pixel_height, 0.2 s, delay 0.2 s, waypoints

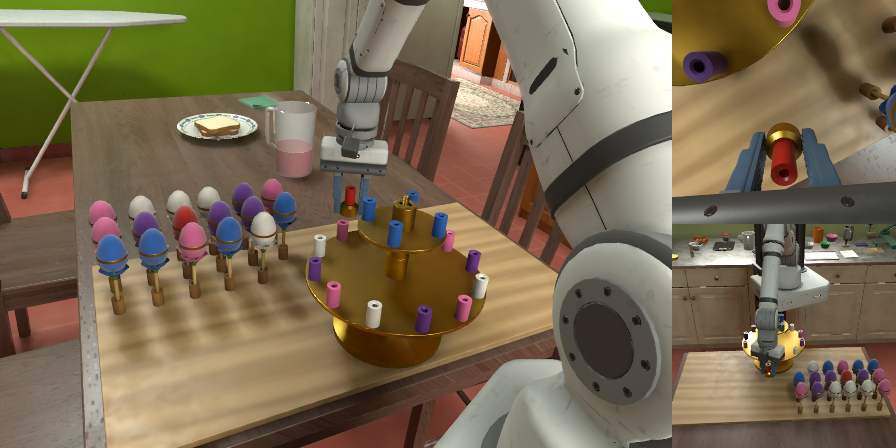R 51 410 792, 0 100 0, -100 0 5, 32. Base. Camera 535, 3 49 87, 100 -7 0

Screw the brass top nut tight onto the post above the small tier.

R359165213499502500495 B500500500
